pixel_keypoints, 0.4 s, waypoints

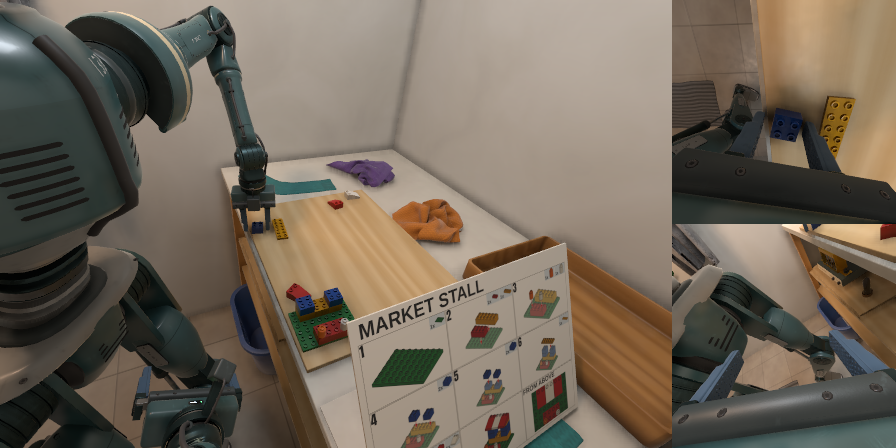R -239 245 512, -45 -14 88, 86 18 47, 110. L -226 5 899, -7 82 57, 98 -5 19, 49. Base. Camera 1361, 8 -82 -57

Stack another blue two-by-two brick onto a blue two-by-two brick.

L417446500425501495416501504 B499500500
